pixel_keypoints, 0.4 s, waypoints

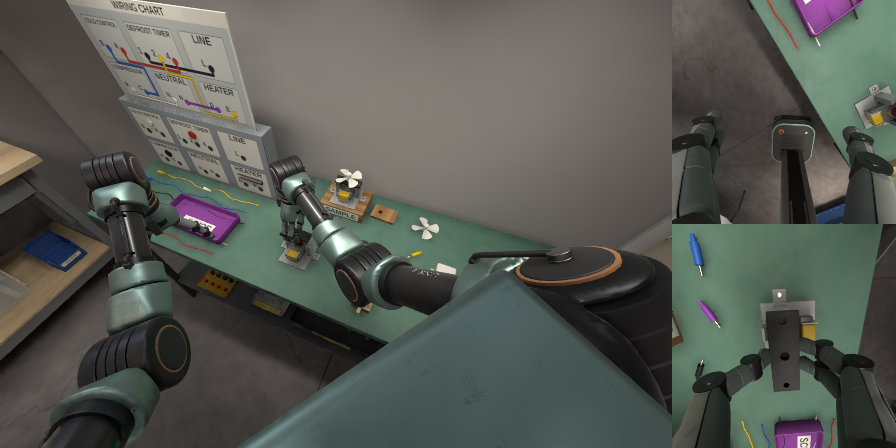R -124 24 814, -2 64 76, -39 70 -60, 25, tips 0 -20 144, 12 22 146, -12 22 146. L -388 57 643, 0 62 79, 86 -40 31, 126, tips 0 75 145, 12 -74 147, -12 -74 147. Base. Camera 1621, 0 -61 -79

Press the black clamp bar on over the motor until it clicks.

R457470500462505495458515506t500532484i500470487m500470486 L317487500373515500311552500 B500500500
